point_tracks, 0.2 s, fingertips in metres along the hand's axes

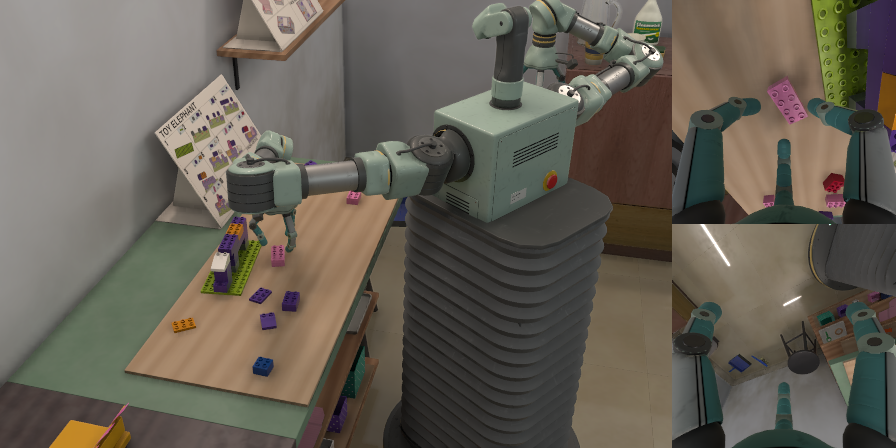R 554 -349 2115, 3 85 52, -96 17 -23, 142, tips 0 -82 147, 71 41 147, -71 41 147. L -134 37 1851, 3 85 52, -100 6 -4, 61, tips 0 39 146, 33 -19 147, -34 -19 146. Base. Camera 1056, -3 -85 -52
0: (541.3, 53.9, 2.052)
1: (562.5, 92.2, 2.133)
2: (509.6, 100.0, 2.096)
3 thumb: (0.000, -0.082, 0.147)
4 index: (0.071, 0.041, 0.147)
5 middle: (-0.071, 0.041, 0.147)
10: (276.1, 195.1, 1.788)
11: (262.5, 239.5, 1.849)
12: (296.3, 237.5, 1.852)
13 thumb: (0.000, 0.039, 0.146)
14 index: (0.033, -0.019, 0.147)
15 middle: (-0.034, -0.019, 0.146)
base: (0.000, 0.000, 0.000)

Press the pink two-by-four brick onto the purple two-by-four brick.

0: (541.1, 54.0, 2.052)
1: (562.4, 92.1, 2.133)
2: (509.6, 100.1, 2.096)
10: (276.4, 200.4, 1.794)
11: (262.9, 244.5, 1.855)
12: (296.5, 242.6, 1.858)
14 index: (0.033, -0.020, 0.147)
base: (0.000, 0.000, -0.001)
